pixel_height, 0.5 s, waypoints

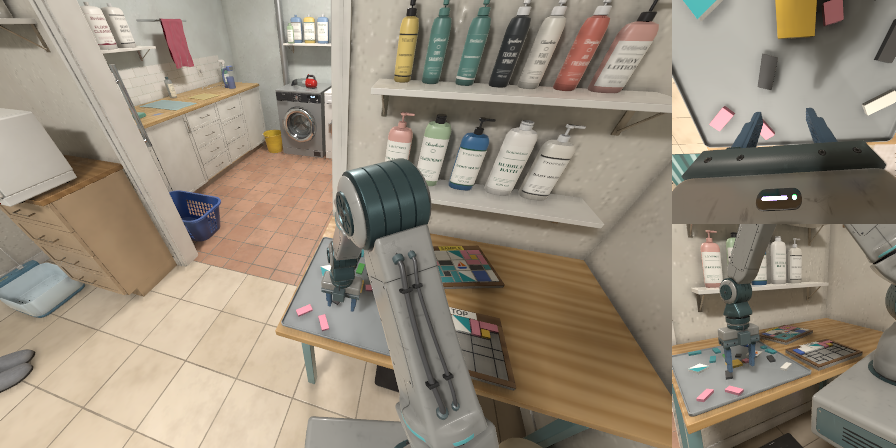R 17 689 462, 0 100 1, 97 1 -24, 62. Base. Camera 749, 0 62 78, 100 0 0

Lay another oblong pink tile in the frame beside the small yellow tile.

R307303047500429499500 B500500500
